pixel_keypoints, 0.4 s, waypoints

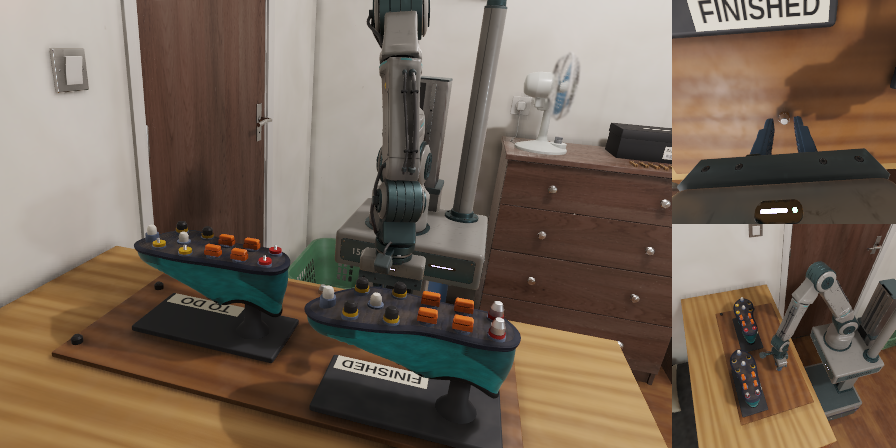R 94 169 891, -7 93 36, -97 -15 21, 28. Base. Camera 1334, 6 -93 -36

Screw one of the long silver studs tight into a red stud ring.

R554562508560650508536643508 B500500500
